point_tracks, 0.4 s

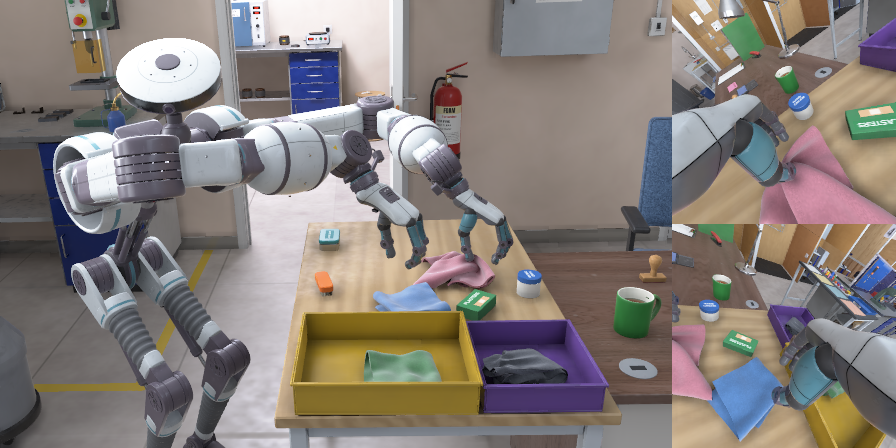R 146 66 1450, 11 89 43, 72 23 -65, 42, tips 21 26 153, 30 89 155, 6 89 155. L 370 79 1657, 1 96 28, -97 -5 23, 42, tips 21 -27 153, 30 -89 155, 6 -90 154. Base. Camera 757, -3 -93 -37
0: (397.7, 203.7, 1.398)
1: (390.2, 249.5, 1.470)
2: (412.6, 256.8, 1.429)
3: (0.021, 0.026, 0.153)
4: (0.030, 0.089, 0.155)
5: (0.006, 0.089, 0.155)
10: (484.3, 208.3, 1.624)
11: (469.2, 253.4, 1.664)
12: (494.5, 255.0, 1.650)
13: (0.021, -0.027, 0.153)
14: (0.030, -0.089, 0.155)
15: (0.006, -0.090, 0.154)
base: (0.000, 0.000, 0.000)

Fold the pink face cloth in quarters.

0: (397.7, 203.7, 1.397)
1: (390.2, 249.5, 1.470)
2: (412.5, 256.8, 1.429)
4: (0.030, 0.090, 0.155)
10: (484.6, 204.2, 1.620)
11: (469.5, 249.5, 1.661)
12: (494.8, 251.1, 1.647)
